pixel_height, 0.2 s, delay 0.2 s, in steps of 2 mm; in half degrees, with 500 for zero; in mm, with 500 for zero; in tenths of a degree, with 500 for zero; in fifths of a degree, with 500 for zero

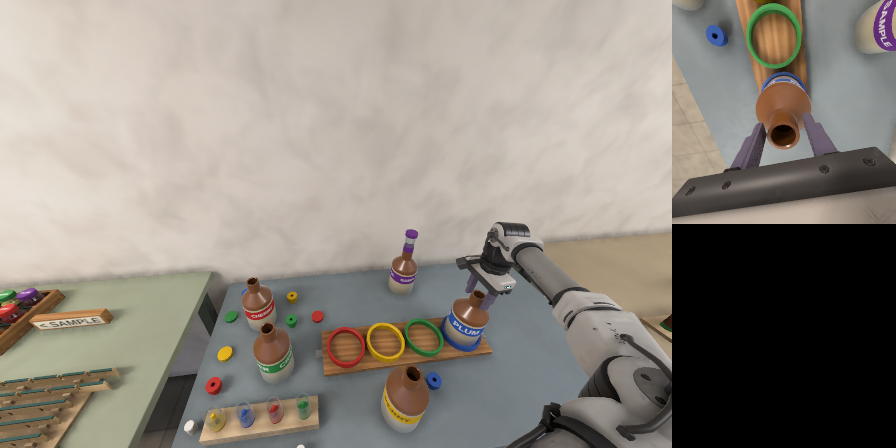R 417 541 440, 0 100 0, -19 0 98, 52. Base. Head -8 33. Camera 1486, 0 54 84, 100 0 0

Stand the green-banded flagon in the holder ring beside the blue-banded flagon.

R476289491500500500500 B500500500
